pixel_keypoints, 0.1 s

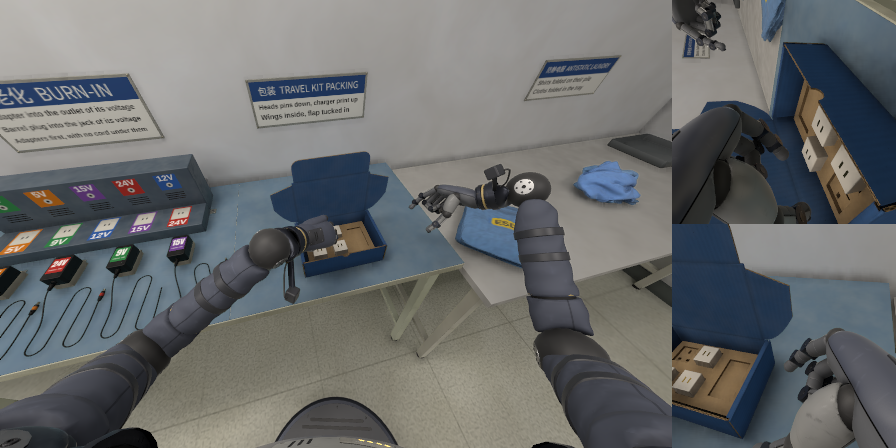R 231 -22 605, -64 64 41, -26 -69 67, 50, tips 15 2 125, 15 92 126, 7 43 74, -10 41 66, -21 39 60. L -48 37 616, -16 0 99, -97 21 -16, 29, tips 15 -16 124, 16 -75 125, 6 -44 67, -10 -42 58, -21 -40 54. Head 1 46. Camera 587, 0 -70 -72

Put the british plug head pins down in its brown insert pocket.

R622439500590498504579475496t500500500i500500500m500500500r500500500l500499499 L486521491474518494489514492t500499500i500499500m500500505r500501506l500500502
